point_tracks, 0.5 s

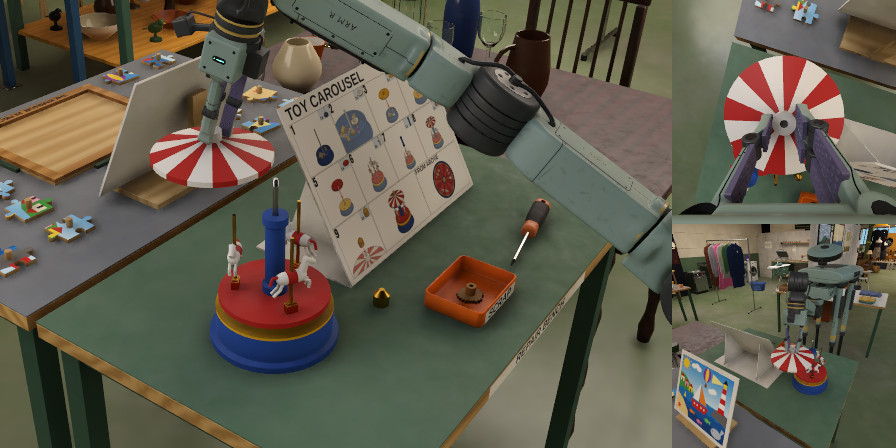R -172 -138 1270, -28 77 57, 30 -49 82, 27. Base. Camera 835, 4 -85 -52
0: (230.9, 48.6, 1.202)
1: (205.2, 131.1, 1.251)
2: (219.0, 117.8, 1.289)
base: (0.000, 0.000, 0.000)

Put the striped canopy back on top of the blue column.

0: (278.1, 25.5, 1.113)
1: (250.4, 114.6, 1.164)
2: (259.4, 103.3, 1.195)
